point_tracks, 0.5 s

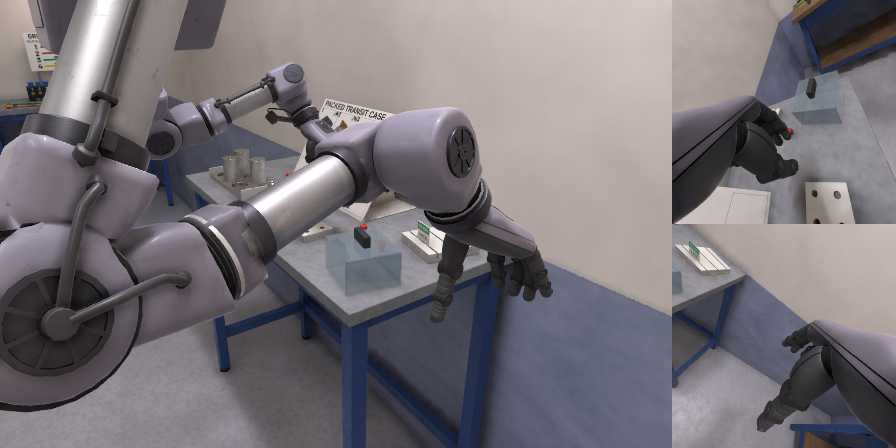R 165 87 563, 1 92 39, 84 -22 49, 96, tips 15 -12 123, 26 105 124, 5 106 125, -16 106 122, -40 102 103. L -24 -102 1099, 2 93 37, -83 -19 52, 30, tips 15 -24 124, 22 -69 126, 5 -69 125, -11 -40 66, -27 -38 59. Base. Camera 501, -1 -92 -40
0: (484.9, 201.7, 0.516)
1: (437.8, 311.3, 0.535)
2: (506.2, 282.2, 0.591)
3: (0.015, -0.012, 0.123)
4: (0.026, 0.105, 0.124)
5: (0.005, 0.106, 0.125)
6: (-0.016, 0.106, 0.122)
7: (-0.040, 0.102, 0.103)
10: (323.0, 127.4, 1.055)
11: (316.0, 177.8, 1.112)
12: (333.6, 180.7, 1.086)
13: (0.015, -0.024, 0.124)
14: (0.022, -0.069, 0.126)
15: (0.005, -0.069, 0.125)
16: (-0.011, -0.040, 0.066)
17: (-0.027, -0.038, 0.059)
base: (0.000, 0.000, 0.000)

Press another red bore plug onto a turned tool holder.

0: (484.3, 201.6, 0.517)
1: (437.2, 310.9, 0.536)
2: (505.5, 282.0, 0.592)
10: (322.8, 127.3, 1.056)
11: (315.8, 177.6, 1.113)
12: (333.4, 180.5, 1.087)
base: (-0.049, -0.109, 0.000)
